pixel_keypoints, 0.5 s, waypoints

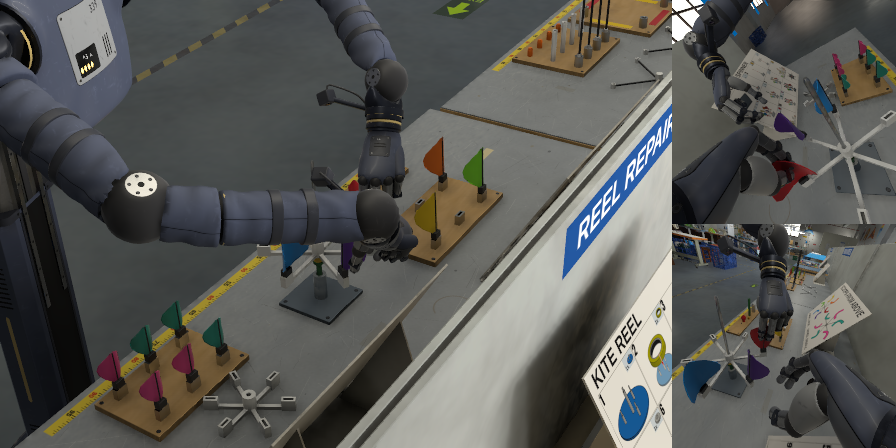R 46 53 1605, -29 62 73, 62 -46 64, 33, tips 15 23 124, 24 70 125, 6 70 125, -10 40 66, -21 39 59. L 60 -21 1754, 2 84 54, 13 -53 84, 0, tips 16 -42 124, 24 -53 125, 6 -52 125, -10 -43 56, -22 -42 51. Base. Camera 1139, -5 -83 -55

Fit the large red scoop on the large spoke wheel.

R554477500517562499539536501t500500500i500500500m500500500r500500500l500500500 L534387500t501488496i499506498m499507497r500501500l500500500 B500500500
